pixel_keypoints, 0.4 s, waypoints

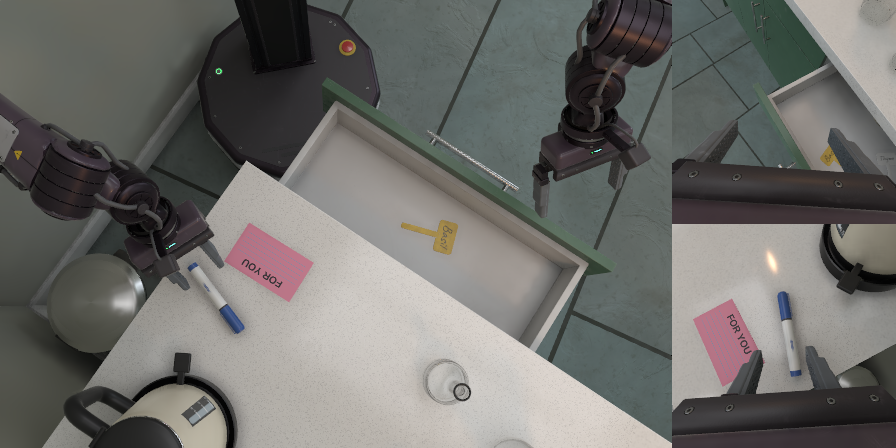R -210 72 939, 27 54 80, -84 54 -8, 51. L 361 -45 905, 20 65 74, -93 35 -6, 110. Camera 1913, 0 -14 -99

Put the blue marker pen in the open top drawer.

R325506500383549500344587500 L752363498704477499783430498
